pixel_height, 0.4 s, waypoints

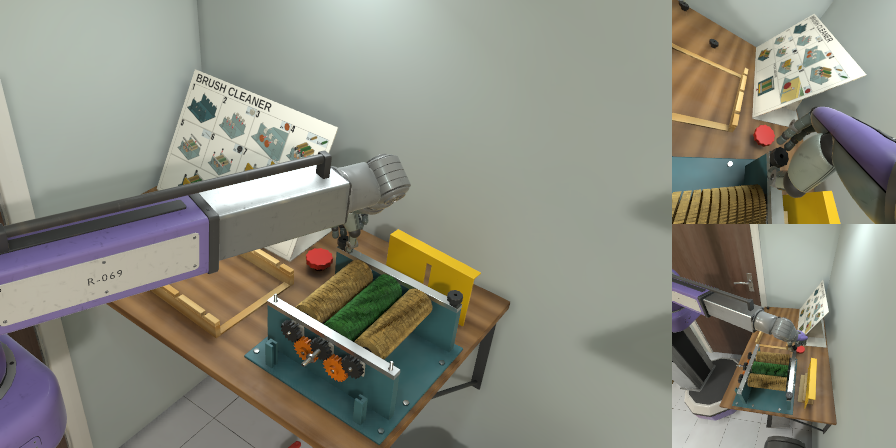R 54 819 1077, 0 100 0, -38 0 92, 34, tips 15 23 122, 24 72 123, 7 72 123, -9 31 79, -18 32 70. Base. Camera 955, 3 59 81, 100 -5 0

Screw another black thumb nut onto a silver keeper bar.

R343238137500500500473t500511498i500489500m499490499r500499498l500501500 B500500500
